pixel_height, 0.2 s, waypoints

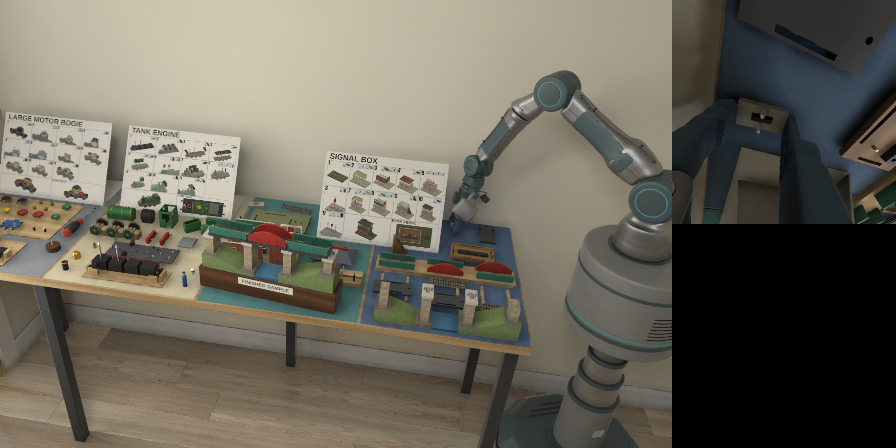R 483 1085 1800, -17 98 -7, -7 -8 -99, 57. Base. Camera 1102, 3 52 86, 100 -5 0

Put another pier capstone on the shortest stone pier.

R455228018500500501460
